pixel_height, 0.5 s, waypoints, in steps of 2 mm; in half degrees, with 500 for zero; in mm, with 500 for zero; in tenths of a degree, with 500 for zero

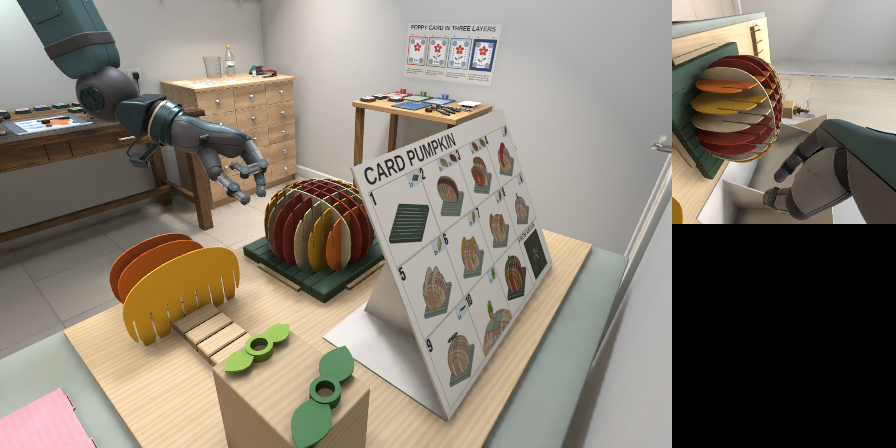R -123 226 516, 54 64 -54, 78 -12 62, 3, tips 16 34 125, 16 60 125, 6 44 74. Base. Camera 1246, 1 47 88, 100 -1 0

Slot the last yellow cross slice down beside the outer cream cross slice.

R250191510500500500501t500500500i500500500m500500499 B522499468
